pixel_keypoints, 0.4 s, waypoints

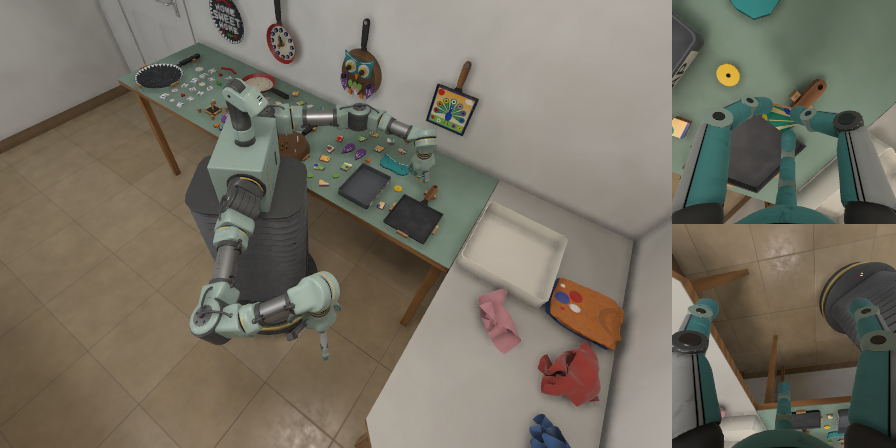R -51 292 933, -5 59 80, -27 -78 56, 142, tips 0 -82 147, 71 41 147, -71 41 147. L 372 -212 1435, 16 44 89, 74 -64 18, 30, tips 0 16 143, 25 -8 146, -25 -8 146. Base. Camera 1128, 5 -60 -80

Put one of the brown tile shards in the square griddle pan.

R482628500i500500500m500500500 L586401500587422499581429500t500500500i485503494m515502494 B513515403
